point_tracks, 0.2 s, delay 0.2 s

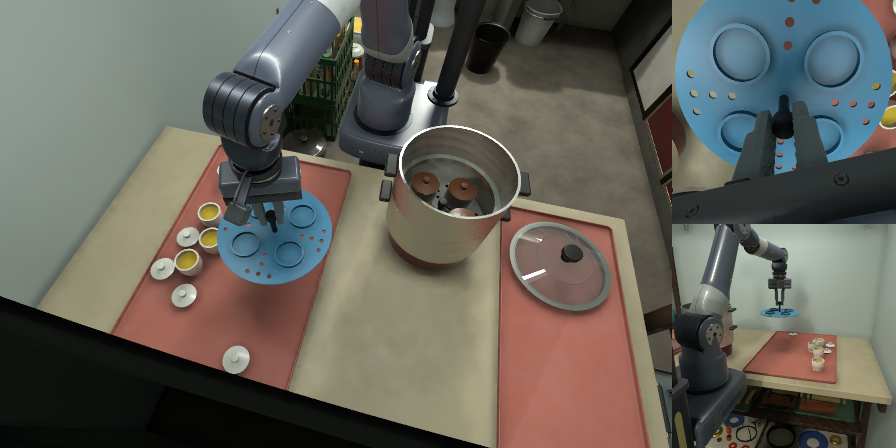R -108 -12 588, -2 52 86, -99 10 -8, 17. Base. Camera 738, 1 -52 -86
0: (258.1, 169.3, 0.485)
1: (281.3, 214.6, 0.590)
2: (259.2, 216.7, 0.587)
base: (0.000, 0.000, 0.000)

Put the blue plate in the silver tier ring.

0: (316.5, 126.2, 0.451)
1: (324.7, 182.8, 0.555)
2: (312.1, 184.0, 0.553)
